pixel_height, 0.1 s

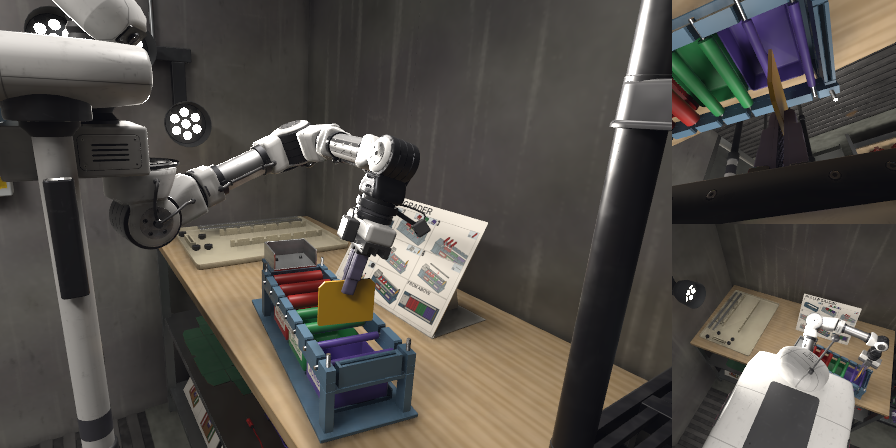R 31 292 671, -29 95 -8, 28 1 -96, 3. Base. Camera 516, 1 27 96, 100 -4 0

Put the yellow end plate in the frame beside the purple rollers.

R367302216499492500497 B500500500
